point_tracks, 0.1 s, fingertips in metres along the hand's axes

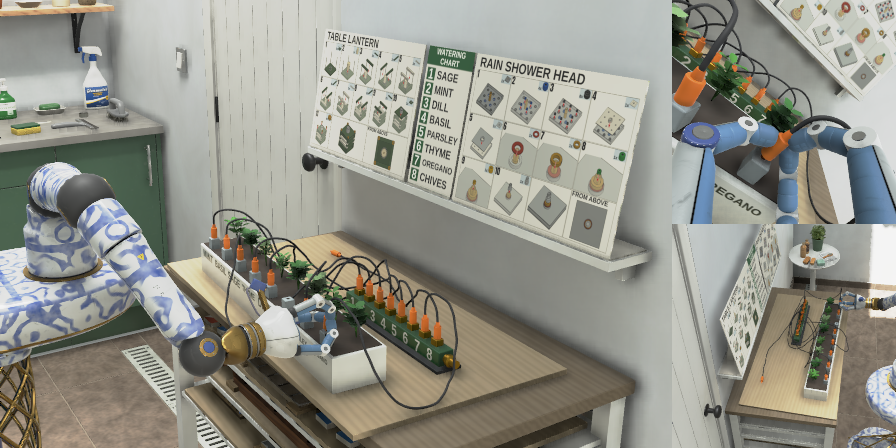R -7 165 1548, 83 -17 53, 54 8 -84, 7, tips 0 -14 133, 7 8 131, -5 8 131. Base. Camera 1623, 0 -95 -31
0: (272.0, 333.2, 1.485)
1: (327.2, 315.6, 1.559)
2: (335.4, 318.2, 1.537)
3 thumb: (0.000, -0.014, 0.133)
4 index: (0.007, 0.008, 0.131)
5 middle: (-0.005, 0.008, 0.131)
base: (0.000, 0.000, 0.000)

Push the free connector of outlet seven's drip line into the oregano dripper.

0: (272.0, 338.8, 1.487)
1: (328.2, 321.4, 1.558)
2: (334.3, 323.4, 1.542)
3 thumb: (0.000, 0.004, 0.121)
4 index: (-0.010, -0.006, 0.114)
5 middle: (0.010, -0.006, 0.114)
